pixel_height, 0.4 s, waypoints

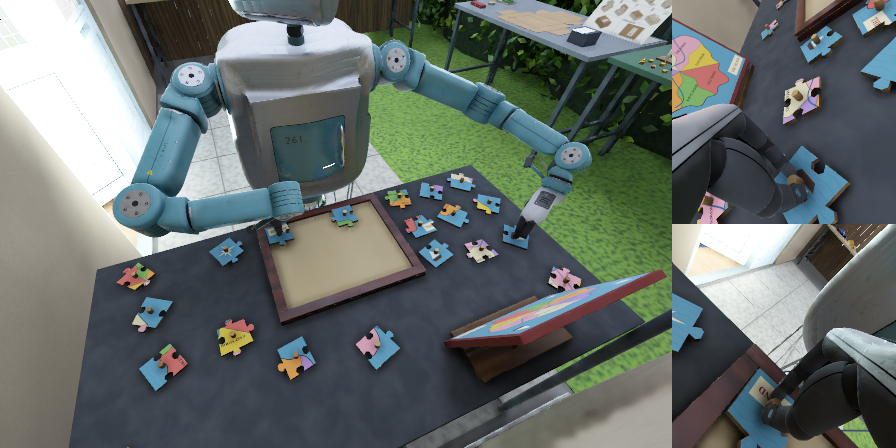R -168 635 549, -1 100 1, -43 -1 90, 1, tips 16 35 125, 16 57 126, 6 44 68. L 498 651 541, 0 100 0, 63 0 78, 3, tips 15 -33 125, 16 -58 126, 6 -43 74. Base. Camera 677, -1 75 66, 100 1 0

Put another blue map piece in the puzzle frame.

R276228040500500500499t500506498i501494498m500500501 L517232025500500500497t500495498i500506498m500500497 B500500500
